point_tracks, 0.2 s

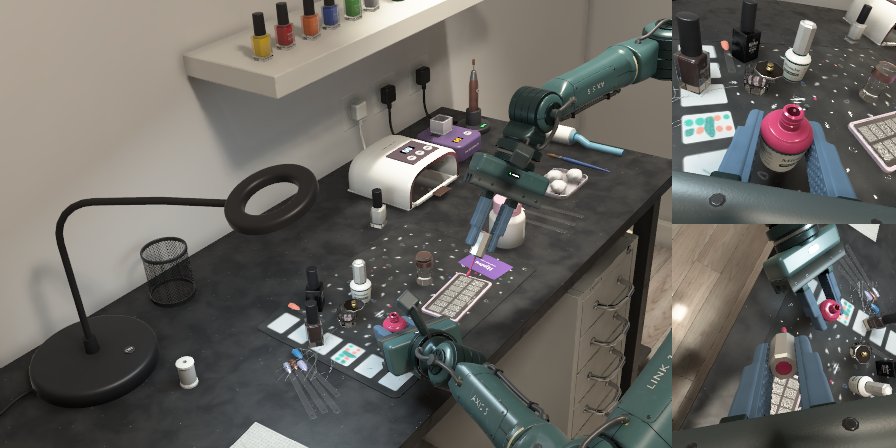R 217 25 1207, -36 93 8, -93 -35 -14, 19. L 89 161 1252, -34 -13 93, 92 -28 29, 34. Camera 824, -8 -86 -50
0: (511.5, 164.5, 1.197)
1: (492.8, 244.5, 1.209)
2: (469.0, 235.3, 1.204)
10: (426.7, 349.0, 1.140)
11: (408.0, 322.0, 1.260)
12: (376.5, 333.2, 1.244)

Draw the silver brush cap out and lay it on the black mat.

0: (516.9, 181.6, 1.223)
1: (487.4, 255.7, 1.218)
2: (475.2, 249.6, 1.220)
10: (425.5, 358.6, 1.149)
11: (396.8, 334.8, 1.264)
12: (385.3, 338.9, 1.258)
